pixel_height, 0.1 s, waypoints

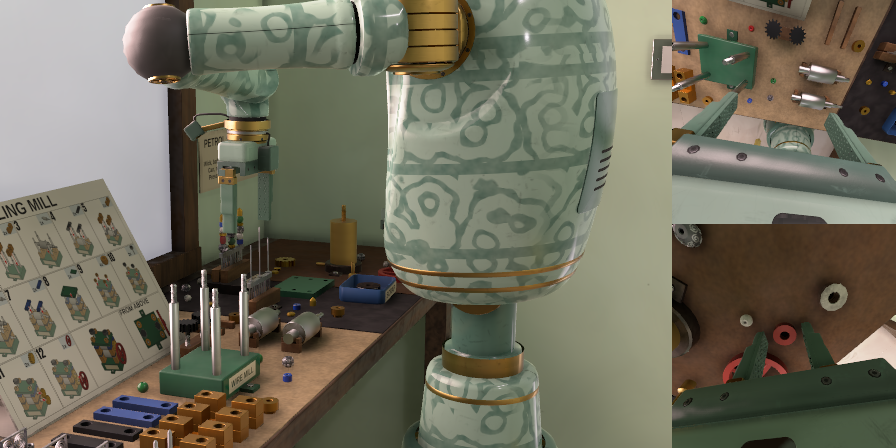R 158 476 2064, 1 100 0, 88 -1 47, 44. L -134 270 1459, -1 100 0, 35 1 93, 110. Base. Camera 491, 0 19 98, 100 -1 0

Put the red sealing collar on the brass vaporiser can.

R406260015501500501477 L246218220500500499500 B500500500
